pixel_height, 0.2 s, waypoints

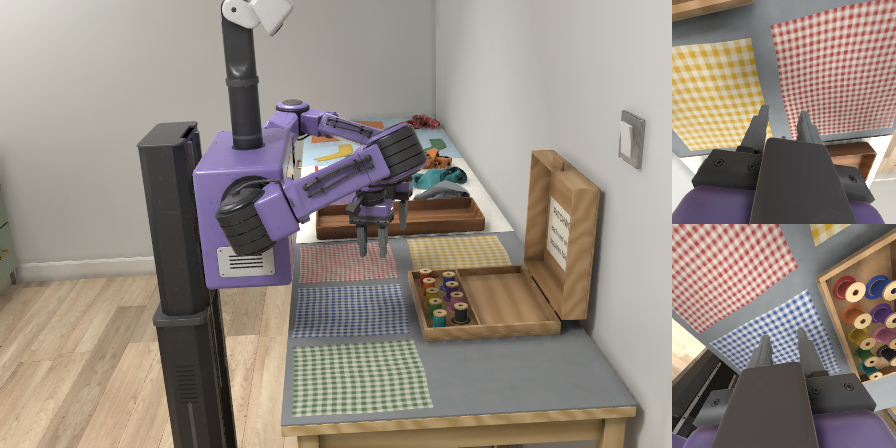R 53 660 1629, 1 100 0, 95 -1 -32, 38. L 113 660 1809, 0 100 0, -95 0 32, 42. Base. Camera 762, -2 34 94, 100 5 0

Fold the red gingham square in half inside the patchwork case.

R372250102 L392223101 B500500516
